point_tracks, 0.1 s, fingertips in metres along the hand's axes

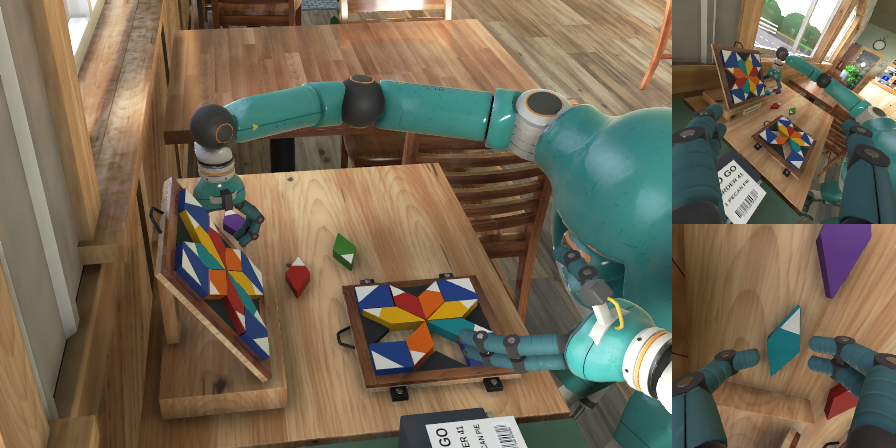R -198 41 1335, 0 84 54, 88 -26 41, 47, tips 0 -33 130, 12 32 131, -12 32 131. L 196 80 799, -56 -27 79, 73 -61 31, 126, tips 0 75 145, 12 -74 147, -12 -74 147. Base. Camera 801, 1 -84 -55
0: (217.6, 187.5, 1.270)
1: (205.2, 251.6, 1.321)
2: (240.9, 241.2, 1.348)
3 thumb: (0.000, -0.033, 0.130)
4 index: (0.012, 0.032, 0.131)
5 middle: (-0.012, 0.032, 0.131)
10: (616.0, 343.2, 0.705)
11: (563.4, 255.7, 0.822)
12: (473.3, 344.2, 0.777)
13 thumb: (0.000, 0.075, 0.145)
14 index: (0.012, -0.074, 0.147)
15 middle: (-0.012, -0.074, 0.147)
base: (0.000, 0.000, 0.000)

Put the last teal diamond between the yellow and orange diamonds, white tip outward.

0: (218.0, 192.0, 1.276)
1: (204.9, 255.2, 1.328)
2: (240.7, 245.3, 1.355)
10: (616.0, 343.1, 0.705)
11: (563.4, 255.7, 0.822)
12: (473.3, 344.2, 0.777)
